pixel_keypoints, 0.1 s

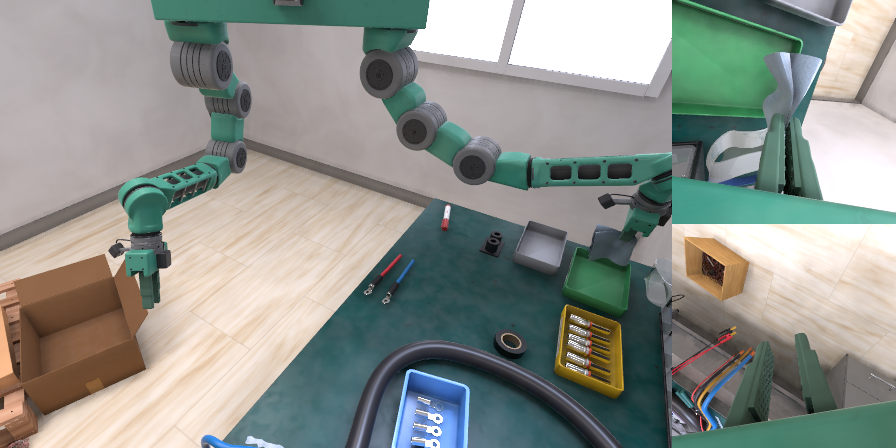R -419 187 875, -1 98 17, -5 -17 98, 24. L 713 37 951, 17 61 78, 54 -72 44, 3. Base. Camera 1439, 3 -82 -57

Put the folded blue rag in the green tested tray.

R312545500 L801489503782524506780532510
